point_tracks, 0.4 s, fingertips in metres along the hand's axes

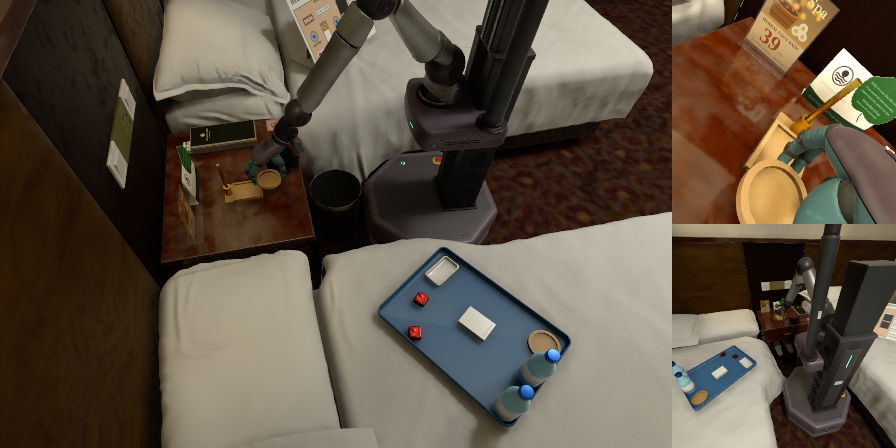R -208 -145 1276, 0 60 80, -96 23 -17, 69, tips 15 5 124, 24 88 125, 6 88 125, -10 42 56, -22 41 51. Base. Camera 1546, -1 -59 -80
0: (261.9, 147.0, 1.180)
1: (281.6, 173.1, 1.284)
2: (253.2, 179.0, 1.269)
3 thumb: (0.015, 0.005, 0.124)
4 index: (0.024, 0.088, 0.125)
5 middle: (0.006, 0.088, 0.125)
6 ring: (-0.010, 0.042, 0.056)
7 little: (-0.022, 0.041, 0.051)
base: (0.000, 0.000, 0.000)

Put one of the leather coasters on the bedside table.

0: (231.8, 129.2, 1.220)
1: (250.8, 157.8, 1.319)
2: (227.4, 159.5, 1.314)
3 thumb: (0.014, 0.017, 0.124)
4 index: (0.023, 0.083, 0.125)
5 middle: (0.006, 0.083, 0.125)
6 ring: (-0.011, 0.042, 0.056)
7 little: (-0.022, 0.041, 0.050)
